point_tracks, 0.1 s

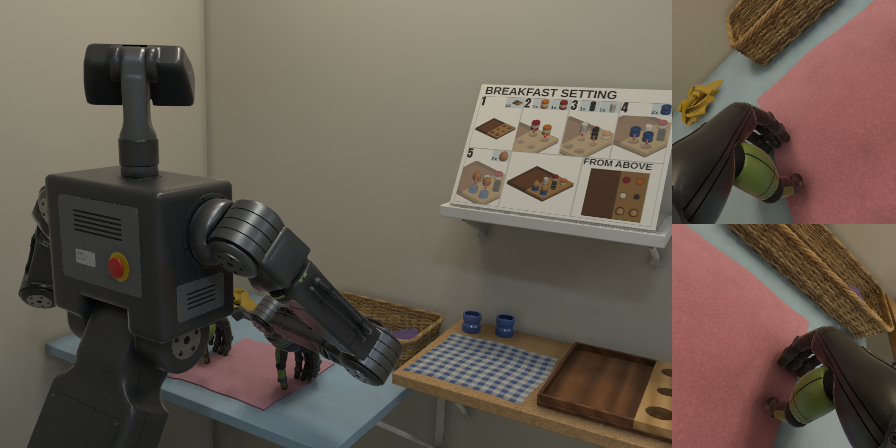R -101 356 1506, -3 97 24, 53 -19 83, 41, tips 15 19 124, 21 75 125, 4 75 125, -13 75 122, -28 76 109. L -298 324 1623, -3 97 22, -54 17 -82, 42, tips 15 -18 124, 21 -75 125, 4 -75 125, -13 -74 122, -27 -76 109. Base. Camera 707, 2 -97 -23
0: (291.7, 329.3, 1.477)
1: (283.0, 383.1, 1.481)
2: (298.5, 373.0, 1.531)
3: (0.015, 0.019, 0.124)
4: (0.021, 0.075, 0.125)
5: (0.004, 0.075, 0.125)
6: (-0.013, 0.075, 0.122)
7: (-0.028, 0.076, 0.109)
10: (213.9, 307.9, 1.597)
11: (205.7, 358.0, 1.598)
12: (223.1, 349.5, 1.649)
13: (0.015, -0.018, 0.124)
14: (0.021, -0.075, 0.125)
15: (0.004, -0.075, 0.125)
16: (-0.013, -0.074, 0.122)
17: (-0.027, -0.076, 0.109)
base: (0.000, 0.000, 0.000)

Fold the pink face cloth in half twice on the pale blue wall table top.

0: (291.9, 330.7, 1.477)
1: (284.1, 383.9, 1.483)
2: (297.7, 375.2, 1.527)
3: (0.015, 0.023, 0.124)
4: (0.021, 0.070, 0.125)
5: (0.004, 0.070, 0.125)
6: (-0.013, 0.070, 0.122)
7: (-0.028, 0.072, 0.109)
10: (213.9, 309.0, 1.598)
11: (206.5, 358.6, 1.602)
12: (221.7, 351.3, 1.646)
13: (0.015, -0.023, 0.124)
14: (0.021, -0.071, 0.125)
15: (0.004, -0.070, 0.125)
16: (-0.013, -0.068, 0.122)
17: (-0.027, -0.071, 0.109)
